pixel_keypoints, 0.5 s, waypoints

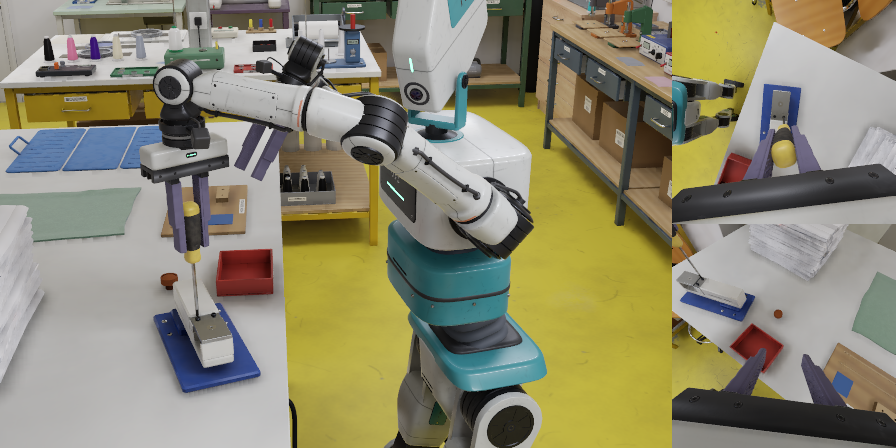R -176 -113 1773, -45 89 7, -53 -33 78, 66. L -232 27 1390, 1 92 39, -81 24 -54, 29. Base. Camera 791, -1 -92 -39

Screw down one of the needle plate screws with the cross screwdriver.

R439337500 L350425501347528513364530490 B500500500
